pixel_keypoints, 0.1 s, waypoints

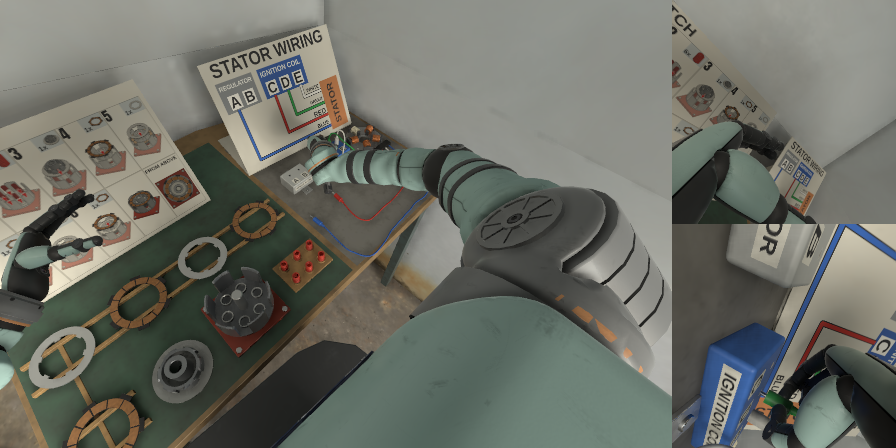R -17 -232 857, 51 -36 78, -81 -50 30, 1, tips 14 29 90, 15 47 92, 5 37 52. L -336 -8 406, 78 -58 22, 60 62 -50, 81, tips 13 10 103, 18 -89 104, 3 -89 105. Base. Camera 634, 5 -56 -83

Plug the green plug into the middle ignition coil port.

R468390504495381505491378502t504518489i504483487m500500500 L161571503 B500500500
